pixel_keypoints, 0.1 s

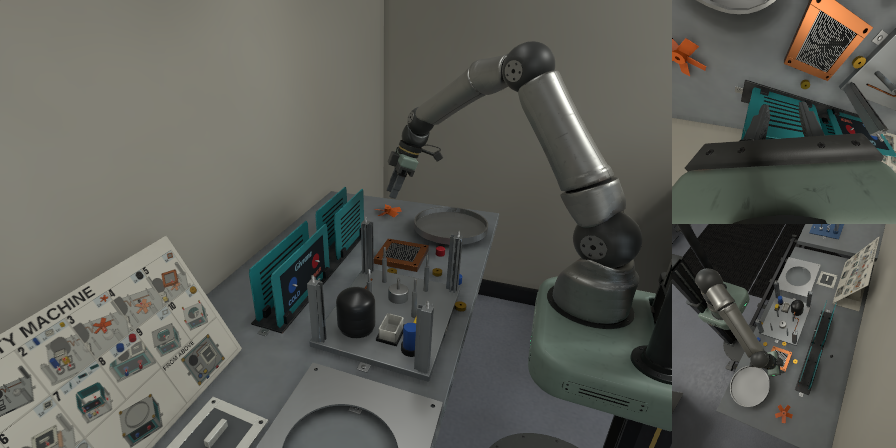R 171 -100 1296, -31 86 40, 5 43 -90, 42. Base. Camera 671, -5 -89 -44

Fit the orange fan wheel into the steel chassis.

R570388541554433543555444545
